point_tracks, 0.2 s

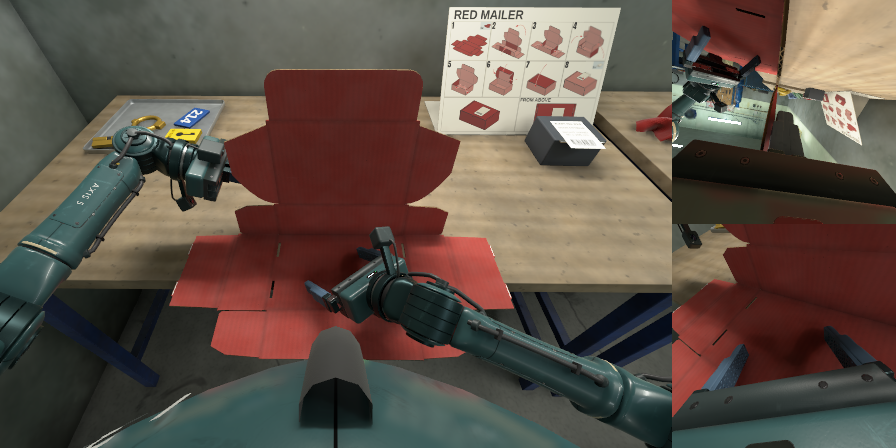R 5 81 558, -53 -13 84, 78 -46 42, 106. L -122 -78 561, 95 20 22, 1 -75 66, 0. Base. Head 0 48. Camera 1266, 0 -67 -74
0: (381.9, 290.0, 0.457)
1: (308.2, 288.6, 0.531)
2: (364.3, 251.1, 0.584)
10: (194.7, 162.8, 0.535)
11: (266.8, 175.5, 0.568)
12: (265.1, 183.0, 0.555)
base: (0.000, 0.000, 0.000)
head: (-0.001, 0.837)

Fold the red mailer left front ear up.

0: (381.6, 291.5, 0.462)
1: (309.3, 291.2, 0.538)
2: (364.8, 254.0, 0.590)
10: (198.1, 152.3, 0.558)
11: (266.9, 163.3, 0.600)
12: (266.3, 170.0, 0.587)
head: (0.000, 0.836)
